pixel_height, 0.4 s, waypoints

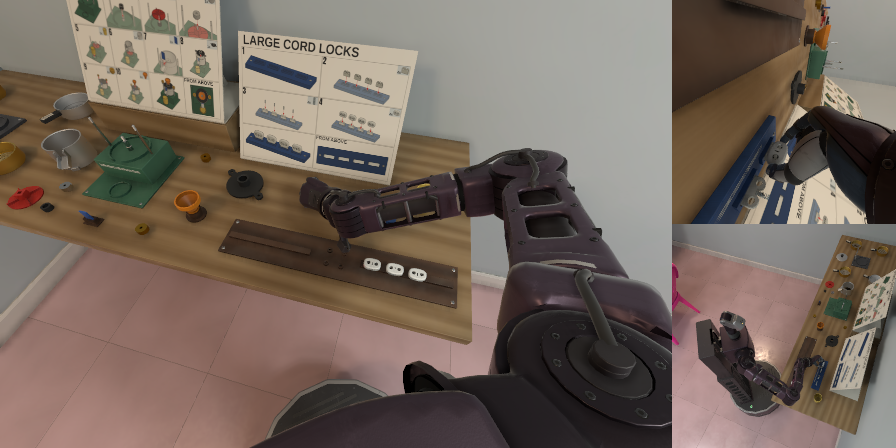R -36 516 454, 20 60 77, -97 0 25, 19, tips 12 17 104, 12 61 105, 6 37 56, -8 35 49, -18 34 45. Base. Head -22 54. Camera 550, 0 81 58, 100 0 0

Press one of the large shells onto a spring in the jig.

R320193034500500500506t500496500i500504500m500500499r500500500l500500500
